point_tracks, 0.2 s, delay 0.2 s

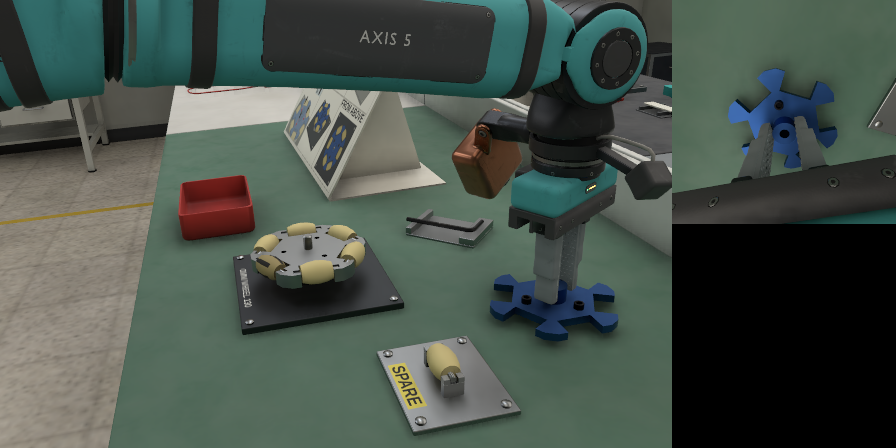R 219 58 610, 6 91 40, -74 31 -59, 26. Camera 1194, -6 -91 -40
0: (566.2, 167.0, 0.562)
1: (567.3, 273.5, 0.624)
2: (542.8, 290.4, 0.597)

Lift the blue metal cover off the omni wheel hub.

0: (566.1, 172.2, 0.564)
1: (560.5, 282.3, 0.619)
2: (549.8, 289.7, 0.607)
